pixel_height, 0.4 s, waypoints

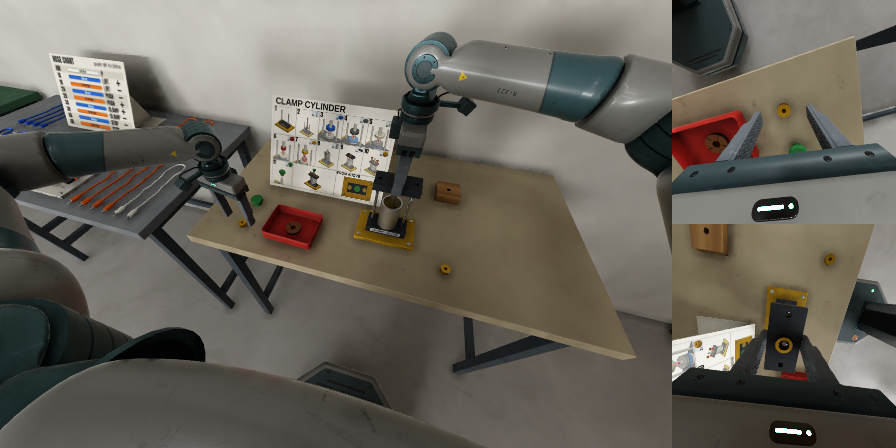R 159 388 447, 0 100 0, -28 0 -96, 58. L -301 544 464, 0 100 0, -90 0 43, 80. Base. Head 16 51. Camera 588, 0 78 62, 100 0 0

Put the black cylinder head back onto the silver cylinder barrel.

R395189175500500500490 L238216044 B500500500 E500500
